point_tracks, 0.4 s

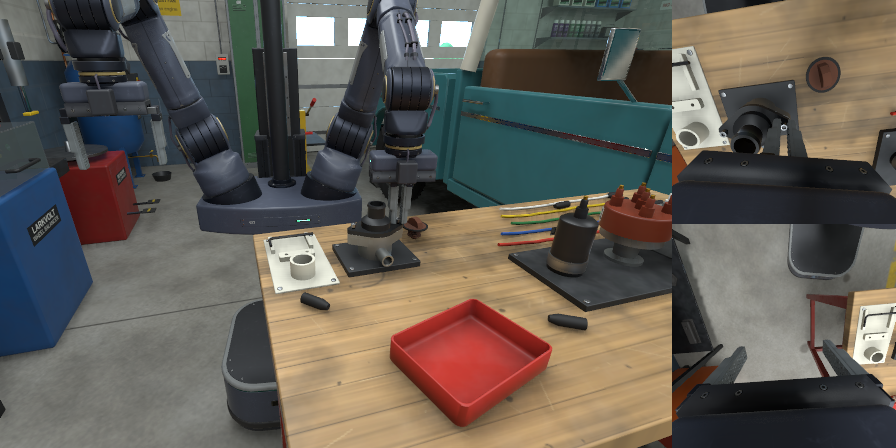R -359 -110 607, 0 91 41, 96 -11 25, 110. L 117 -15 674, 0 91 41, 100 -2 5, 9. Base. Camera 1187, 0 -91 -41
0: (103.8, 82.0, 0.558)
1: (79.0, 160.7, 0.591)
2: (164.0, 155.6, 0.623)
10: (402.0, 151.7, 0.625)
11: (404.6, 215.0, 0.675)
12: (389.5, 215.3, 0.674)
base: (0.000, 0.000, 0.000)

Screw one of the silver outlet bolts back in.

0: (103.7, 82.0, 0.558)
1: (78.8, 160.7, 0.591)
2: (163.9, 155.7, 0.623)
10: (401.8, 152.0, 0.625)
11: (400.8, 217.2, 0.667)
12: (393.1, 213.7, 0.682)
